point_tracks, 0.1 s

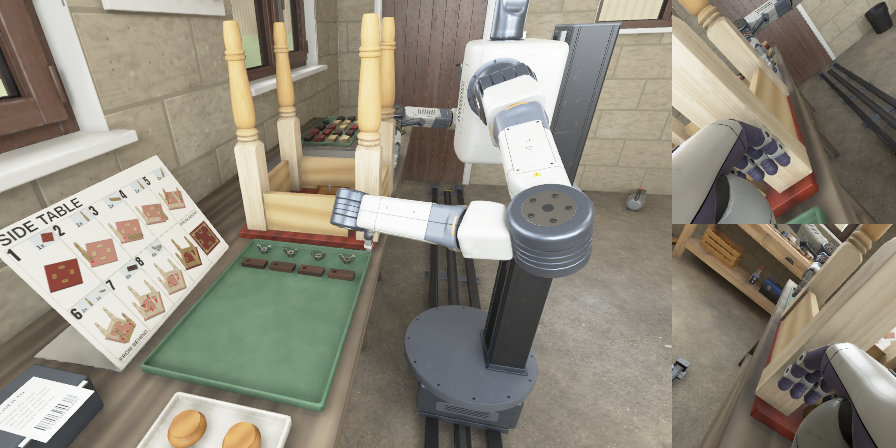R 210 -213 1310, -5 99 15, -23 14 -96, 59, tips 15 10 124, 21 84 125, 4 84 125, -13 85 122, -28 87 109. L 87 27 873, 11 67 74, -21 74 -64, 60, tips 15 -9 124, 21 -84 126, 4 -84 125, -13 -85 122, -27 -87 110. Base. Camera 1284, -3 -88 -47
0: (394.6, 131.5, 1.292)
1: (393.0, 165.3, 1.348)
2: (391.3, 164.9, 1.272)
3: (0.015, 0.010, 0.124)
4: (0.021, 0.084, 0.125)
5: (0.004, 0.084, 0.125)
6: (-0.013, 0.085, 0.122)
7: (-0.028, 0.087, 0.109)
10: (368.5, 199.1, 0.784)
11: (368.1, 247.0, 0.847)
12: (372.9, 222.1, 0.898)
13: (0.015, -0.009, 0.124)
14: (0.021, -0.084, 0.126)
15: (0.004, -0.084, 0.125)
16: (-0.013, -0.085, 0.122)
17: (-0.027, -0.087, 0.110)
base: (0.000, 0.000, 0.000)

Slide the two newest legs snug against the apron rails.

0: (394.5, 131.6, 1.292)
1: (393.1, 165.3, 1.348)
2: (391.4, 164.9, 1.271)
3: (0.015, 0.009, 0.124)
6: (-0.013, 0.086, 0.122)
10: (368.4, 199.3, 0.785)
11: (368.0, 247.2, 0.848)
12: (372.9, 222.2, 0.899)
14: (0.021, -0.085, 0.126)
16: (-0.013, -0.084, 0.122)
